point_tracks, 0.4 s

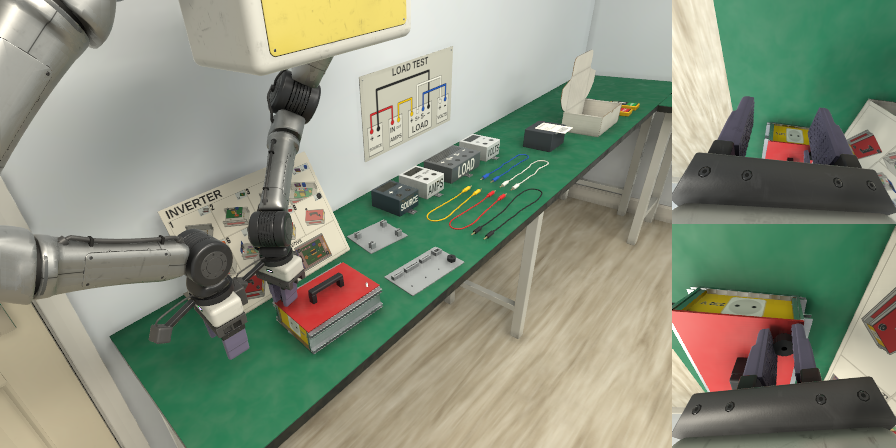R -113 157 948, 10 85 52, -82 -22 52, 20. L -189 197 749, 11 85 52, -64 -34 69, 60. Base. Camera 694, -10 -85 -52
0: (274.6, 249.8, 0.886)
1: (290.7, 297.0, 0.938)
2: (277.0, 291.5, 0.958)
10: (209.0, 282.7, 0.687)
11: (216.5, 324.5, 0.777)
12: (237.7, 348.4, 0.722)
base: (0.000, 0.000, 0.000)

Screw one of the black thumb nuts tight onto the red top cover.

0: (274.8, 249.8, 0.886)
1: (284.7, 299.1, 0.933)
2: (283.5, 289.4, 0.962)
10: (208.8, 282.6, 0.687)
11: (216.5, 324.4, 0.777)
12: (237.7, 348.3, 0.722)
